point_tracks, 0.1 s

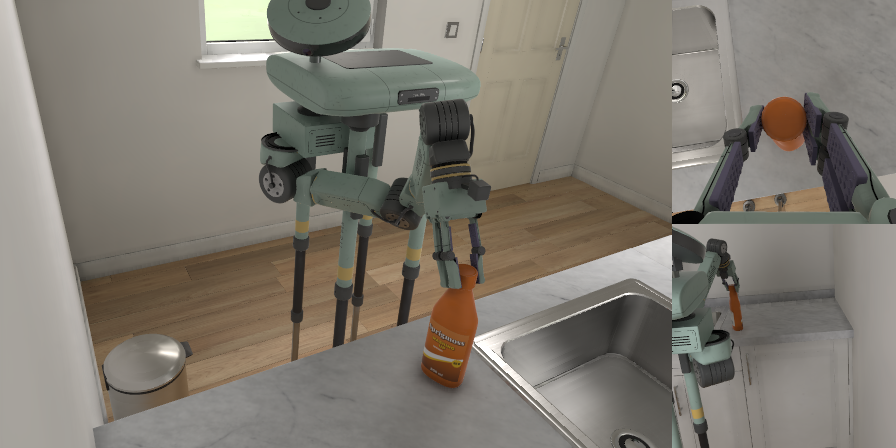R 203 80 821, 12 99 -3, -94 10 -32, 38. Camera 679, 7 -87 -49
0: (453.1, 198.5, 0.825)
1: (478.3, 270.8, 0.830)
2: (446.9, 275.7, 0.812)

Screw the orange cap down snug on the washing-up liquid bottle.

0: (460.5, 203.2, 0.829)
1: (478.3, 277.5, 0.828)
2: (449.4, 278.9, 0.819)
